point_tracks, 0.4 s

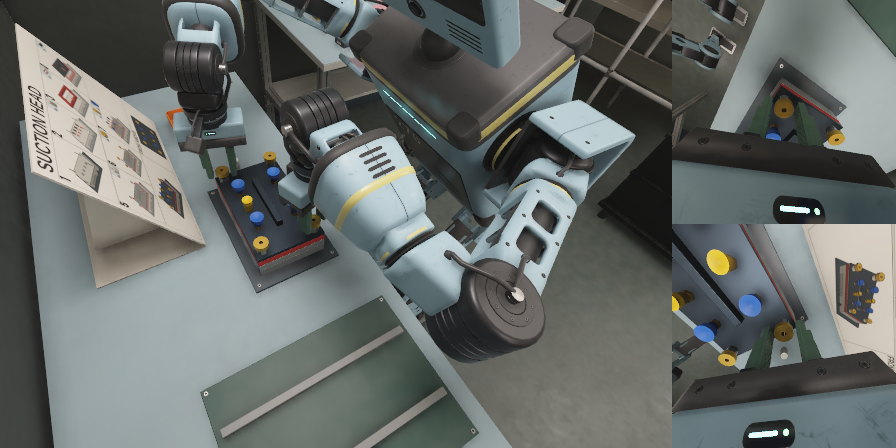R -221 -105 695, -6 60 79, -97 16 -20, 32. L -39 -8 634, -5 61 79, -62 60 -51, 32. Base. Camera 589, 6 -61 -79
0: (207.1, 116.8, 0.600)
1: (234.5, 167.1, 0.700)
2: (206.5, 170.6, 0.690)
10: (313.3, 168.7, 0.540)
11: (303.1, 227.5, 0.621)
12: (322.5, 210.0, 0.647)
base: (0.000, 0.000, 0.000)

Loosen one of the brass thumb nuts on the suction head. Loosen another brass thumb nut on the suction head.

0: (206.9, 117.1, 0.599)
1: (228.5, 163.7, 0.705)
2: (212.8, 174.7, 0.685)
10: (313.5, 168.3, 0.540)
11: (312.3, 227.2, 0.622)
12: (313.4, 209.8, 0.647)
